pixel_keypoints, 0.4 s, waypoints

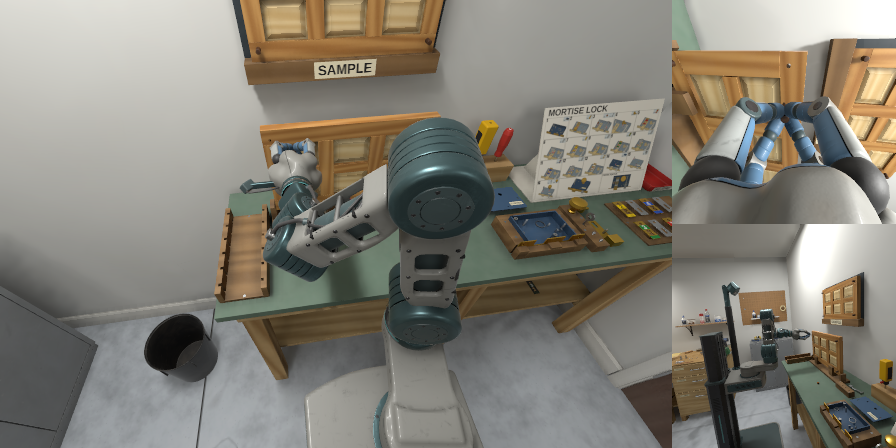R -99 -167 688, -15 -62 77, 68 -63 -37, 6, tips 0 -11 157, 13 0 157, 0 13 158, -12 0 157. Base. Head -9 49. Camera 657, 0 -66 -75

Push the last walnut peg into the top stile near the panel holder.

R434447527432401502436392504t500514492i477500486m501475484r521500487 B500500500
